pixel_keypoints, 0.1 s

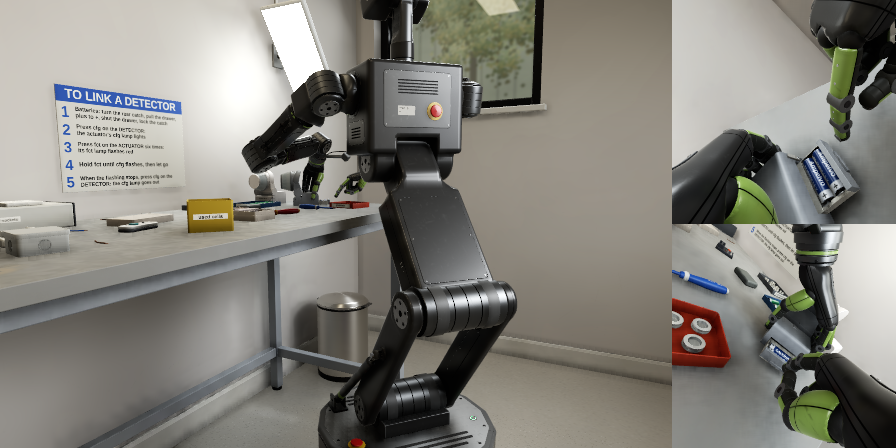R 61 -95 1829, -27 96 9, -96 -26 -10, 0, tips 33 78 95, 29 110 122, 6 40 64, -10 38 59, -22 37 55. L -87 -107 1797, -21 97 11, 4 12 -99, 75, tips 15 -2 124, 20 -91 125, 4 -92 125, -13 -92 122, -26 -92 108. Base. Camera 988, -1 -99 -12

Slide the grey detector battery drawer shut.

R519423495513468495508466495t500500500m500500500r500500500l501500500 L483414500476460504476459496t502454492i500525498m501513499r500506500l497501500 B500500500
